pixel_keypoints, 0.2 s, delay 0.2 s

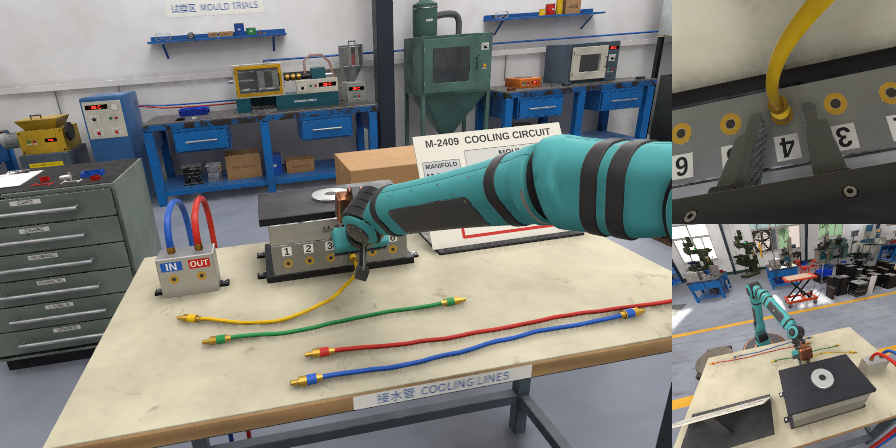R 39 67 1021, -10 38 92, -98 14 -17, 30. Camera 1344, -7 -93 -36

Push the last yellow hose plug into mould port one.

R503511455495540458474549442
